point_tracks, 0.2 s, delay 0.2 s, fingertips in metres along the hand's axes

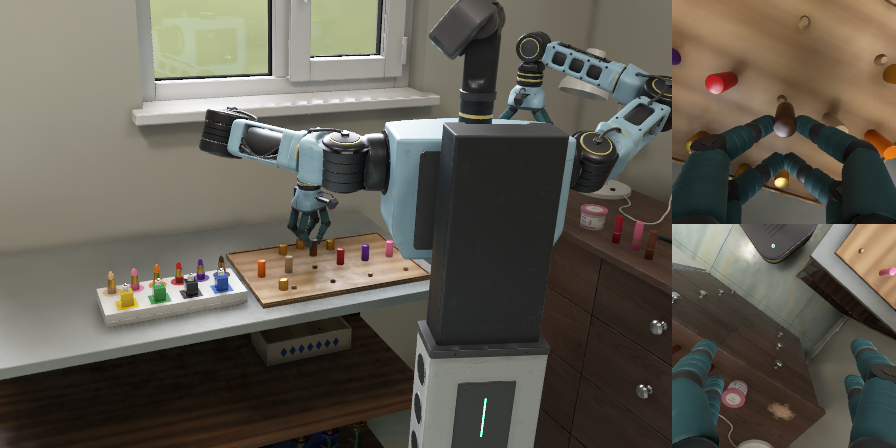R 446 -199 1733, -3 93 36, -88 -20 44, 112, tips 19 -66 131, 19 66 131, -19 66 131, -19 -66 131. L -68 35 1796, -3 93 36, -70 24 -67, 13, tips 19 15 130, 19 -14 131, -19 -6 128, -19 6 128. Base. Camera 1552, 3 -93 -36
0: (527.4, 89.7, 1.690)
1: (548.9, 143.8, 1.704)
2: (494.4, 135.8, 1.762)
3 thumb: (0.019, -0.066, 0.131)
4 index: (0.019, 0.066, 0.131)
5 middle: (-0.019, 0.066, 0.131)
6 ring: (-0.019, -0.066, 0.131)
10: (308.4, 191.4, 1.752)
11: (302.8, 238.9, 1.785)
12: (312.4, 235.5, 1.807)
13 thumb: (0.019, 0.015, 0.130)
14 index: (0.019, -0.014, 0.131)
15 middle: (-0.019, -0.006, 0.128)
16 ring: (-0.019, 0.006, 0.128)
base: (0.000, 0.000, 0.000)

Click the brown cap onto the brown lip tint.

0: (527.6, 89.7, 1.689)
1: (549.1, 143.8, 1.703)
2: (494.6, 135.7, 1.761)
10: (274.8, 171.1, 1.693)
11: (271.7, 219.9, 1.730)
12: (278.0, 217.9, 1.744)
13 thumb: (0.019, -0.001, 0.124)
14 index: (0.019, 0.012, 0.118)
15 middle: (-0.019, 0.009, 0.120)
16 ring: (-0.019, -0.009, 0.120)
